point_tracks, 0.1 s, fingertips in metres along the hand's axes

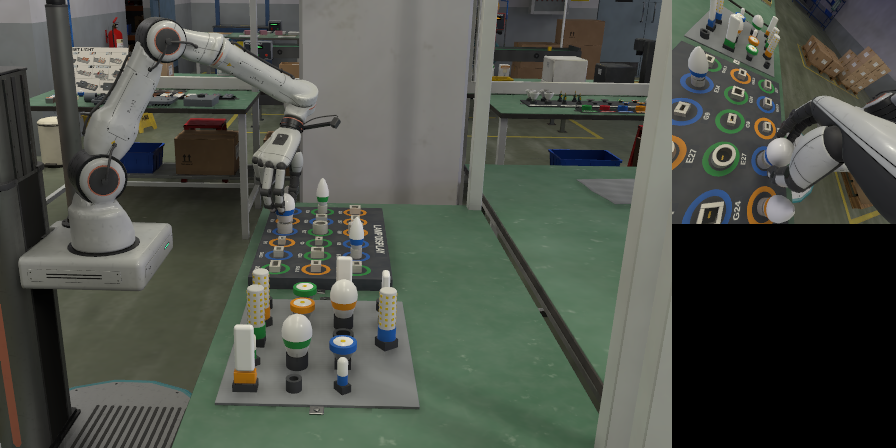R -137 -57 1893, -2 95 32, -43 28 -86, 56, tips 22 27 177, 35 104 178, 8 104 178, -15 60 80, -31 59 73. Base. Camera 662, 1 -95 -32
0: (283.0, 157.3, 1.854)
1: (290.2, 197.7, 1.925)
2: (276.1, 205.1, 1.860)
3 thumb: (0.022, 0.027, 0.177)
4 index: (0.035, 0.104, 0.178)
5 middle: (0.008, 0.104, 0.178)
6 ring: (-0.015, 0.060, 0.080)
7 little: (-0.031, 0.059, 0.073)
base: (0.000, 0.000, 0.000)

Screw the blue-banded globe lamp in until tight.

0: (282.9, 157.3, 1.853)
1: (286.1, 197.3, 1.929)
2: (280.1, 205.8, 1.855)
3 thumb: (0.021, 0.027, 0.177)
4 index: (0.034, 0.106, 0.178)
5 middle: (0.008, 0.107, 0.178)
6 ring: (-0.015, 0.059, 0.084)
7 little: (-0.030, 0.056, 0.080)
